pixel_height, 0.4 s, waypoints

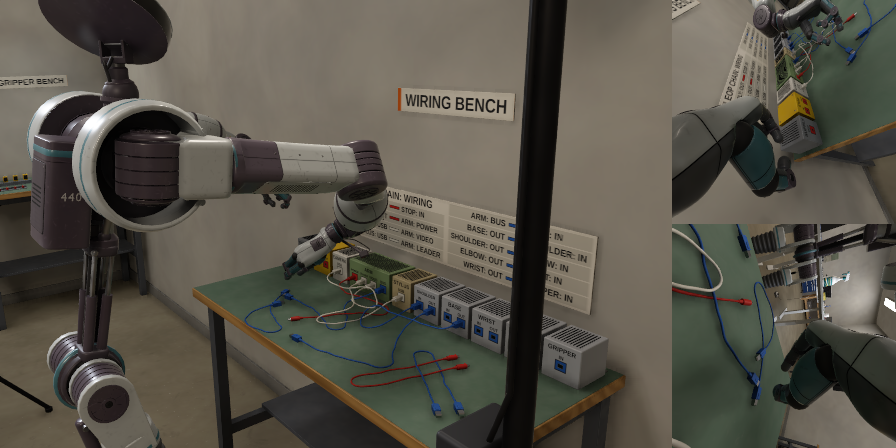R -138 648 1775, -50 71 50, -72 -2 -69, 14, tips 22 34 153, 23 82 155, 9 54 93. L -214 535 2165, 24 92 31, -80 1 60, 15, tips 24 -34 133, 26 -83 135, 9 -54 93. Base. Camera 739, 0 27 96, 100 2 0

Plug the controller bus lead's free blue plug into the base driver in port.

R291272090500496500501t501501500i500501499m500500500 L278206205500500500499t500500500i500499500m500500500 B500500500
